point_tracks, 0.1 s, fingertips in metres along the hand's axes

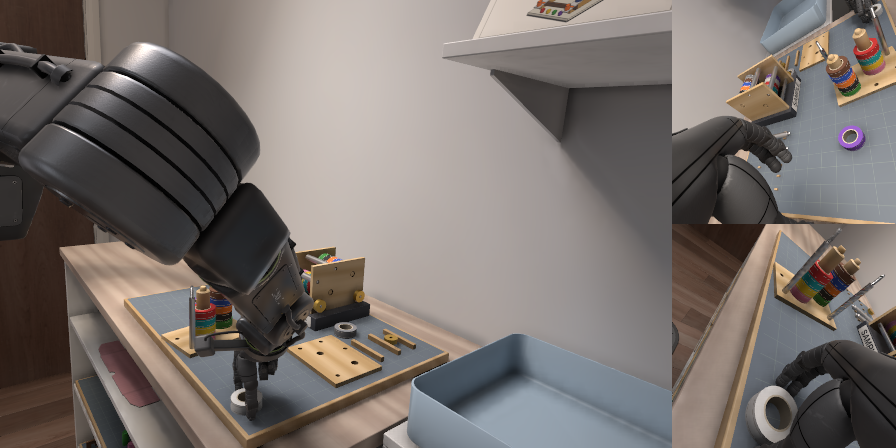R -125 245 628, -6 98 20, -34 -20 92, 53, tips 13 6 105, 20 72 106, 6 72 105, -9 34 55, -18 33 50. L -370 -11 1027, -6 98 20, -96 -11 25, 53, tips 12 -6 104, 20 -72 105, 6 -72 105, -8 -34 56, -18 -33 50. Base. Camera 401, 6 -98 -20
0: (248.2, 316.5, 0.604)
1: (250.7, 411.4, 0.594)
2: (242.8, 382.2, 0.661)
3 thumb: (0.013, 0.006, 0.105)
4 index: (0.020, 0.072, 0.106)
5 middle: (0.006, 0.072, 0.105)
6 ring: (-0.009, 0.034, 0.055)
7 little: (-0.018, 0.033, 0.050)
10: (174.6, 166.3, 1.003)
11: (161.8, 216.7, 1.036)
12: (189.2, 219.9, 1.018)
13 thumb: (0.012, -0.006, 0.104)
14 index: (0.020, -0.072, 0.105)
15 middle: (0.006, -0.072, 0.105)
16 ring: (-0.008, -0.034, 0.056)
17 little: (-0.018, -0.033, 0.050)
base: (0.000, 0.000, 0.000)

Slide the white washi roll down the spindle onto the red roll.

0: (248.0, 316.2, 0.604)
1: (250.2, 410.2, 0.596)
2: (242.8, 382.5, 0.660)
3 thumb: (0.013, 0.009, 0.105)
4 index: (0.020, 0.070, 0.106)
5 middle: (0.006, 0.069, 0.105)
7 little: (-0.018, 0.033, 0.049)
10: (174.5, 166.2, 1.003)
11: (161.8, 216.7, 1.036)
12: (189.1, 219.9, 1.018)
13 thumb: (0.013, -0.006, 0.104)
17 little: (-0.018, -0.033, 0.049)
